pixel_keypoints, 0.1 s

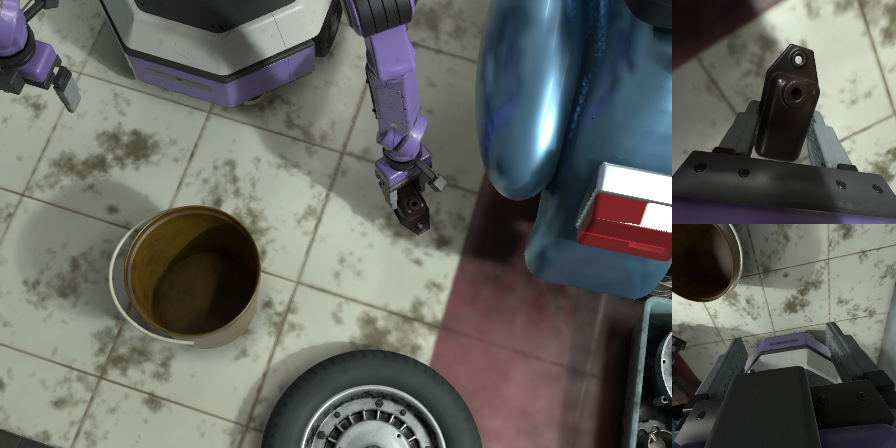R -440 -198 1288, -2 32 95, -95 -30 8, 94. L 133 -61 1663, 10 48 87, -84 51 -18, 55. Camera 1693, 2 -32 -95

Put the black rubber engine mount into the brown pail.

R179239500241317500171285500 L549392456535456460566436458
